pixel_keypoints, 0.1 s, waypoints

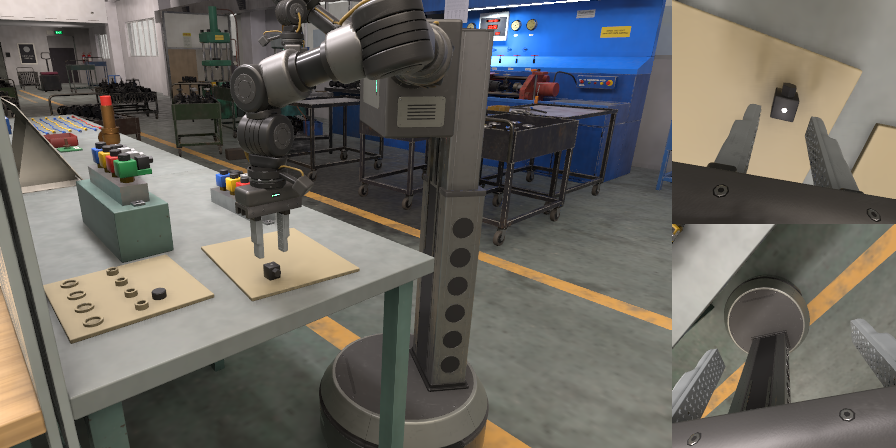R -129 -413 1439, 0 94 33, -13 -33 94, 110. L -120 44 879, 0 94 33, -78 21 -59, 40. Base. Camera 1253, 0 -94 -33

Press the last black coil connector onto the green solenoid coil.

R455232500 L431440500420540500448528500 B501500500
